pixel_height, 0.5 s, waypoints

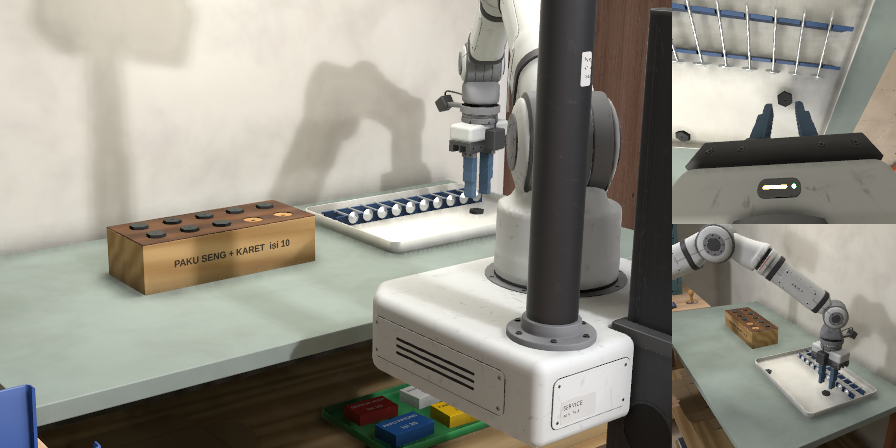R 252 457 1943, 0 100 0, 70 0 71, 31. Base. Camera 506, 0 26 97, 100 0 0

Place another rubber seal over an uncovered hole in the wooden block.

R475204018 B500500500
